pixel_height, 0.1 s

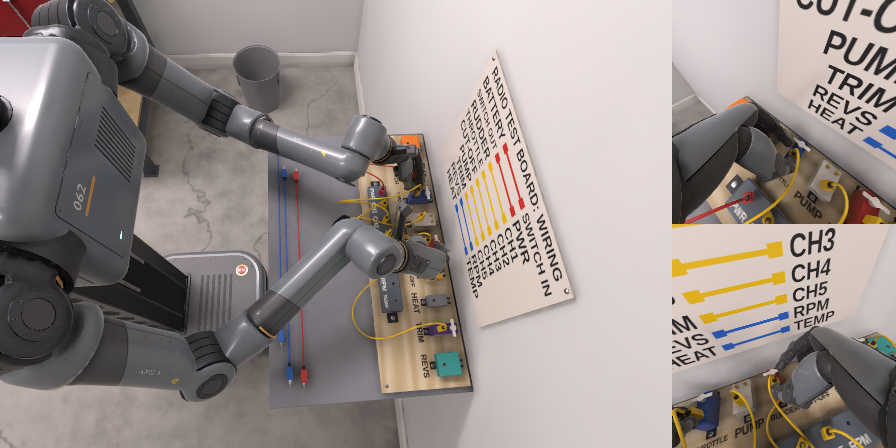R 241 763 274, 25 76 60, 85 12 -51, 9, tips 17 27 123, 25 63 125, 6 44 75, -13 41 67. L 226 775 429, 40 79 -48, -47 -27 -84, 7, tips 17 -30 123, 25 -63 125, 6 -44 75, -13 -40 67. Base. Camera 850, 5 92 38, 100 -5 0

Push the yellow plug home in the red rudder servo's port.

R427249110500500500493t500501500i500499500m500500501r500499500 L410175095500500500501t500501500i500499500m500500499r500500500 B500500500
